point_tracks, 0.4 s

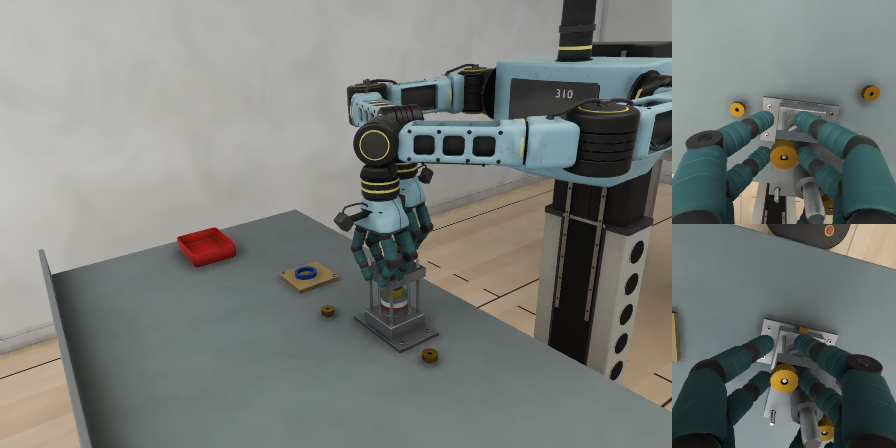R 122 37 933, 6 93 37, 72 21 -66, 16, tips 19 -16 131, 19 16 131, -19 19 132, -19 -19 131. L 78 80 834, 6 93 36, -64 -24 73, 16, tips 19 16 131, 19 -16 131, -19 -19 131, -19 19 132. Base. Camera 530, -6 -93 -37
0: (399.7, 181.1, 0.889)
1: (393.0, 240.7, 0.945)
2: (408.6, 245.3, 0.921)
3: (0.019, -0.016, 0.131)
4: (0.019, 0.016, 0.131)
5: (-0.019, 0.019, 0.132)
6: (-0.019, -0.019, 0.131)
10: (379.9, 202.6, 0.790)
11: (374.5, 267.6, 0.847)
12: (389.8, 274.4, 0.821)
13: (0.019, 0.016, 0.131)
14: (0.019, -0.016, 0.131)
15: (-0.019, -0.019, 0.131)
16: (-0.019, 0.019, 0.132)
base: (0.000, 0.000, 0.000)

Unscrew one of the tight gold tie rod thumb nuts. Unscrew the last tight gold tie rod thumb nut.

0: (389.7, 180.7, 0.894)
1: (382.3, 243.8, 0.934)
2: (399.7, 240.9, 0.942)
3: (0.019, -0.015, 0.132)
4: (0.019, 0.015, 0.131)
5: (-0.019, 0.015, 0.132)
6: (-0.019, -0.015, 0.131)
10: (391.6, 203.6, 0.784)
11: (382.9, 274.0, 0.824)
12: (403.3, 270.8, 0.830)
13: (0.019, 0.016, 0.132)
14: (0.019, -0.015, 0.131)
15: (-0.019, -0.014, 0.131)
16: (-0.019, 0.014, 0.130)
